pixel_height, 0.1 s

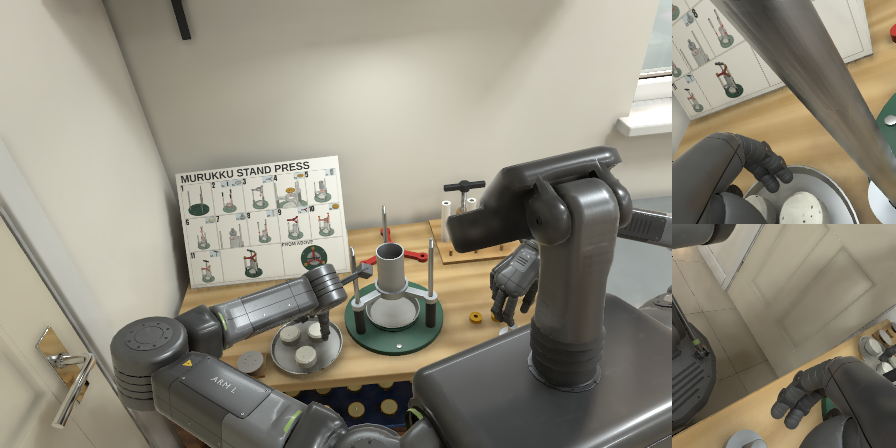R 281 710 643, 0 100 0, -85 0 -52, 32, tips 15 23 124, 23 70 125, 6 70 125, -10 40 66, -22 39 60. L -128 751 692, 0 100 0, 52 0 -85, 57, tips 15 -11 125, 23 -83 126, 6 -83 125, -10 -40 66, -21 -39 59. Base. Camera 794, -6 58 82, 99 11 0

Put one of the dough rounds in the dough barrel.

R515312085500500500501t500500500i500500500m500500500r500500500l500500500 L316328028500500500501t500500500i500500500r500500500l500500500 B500500500
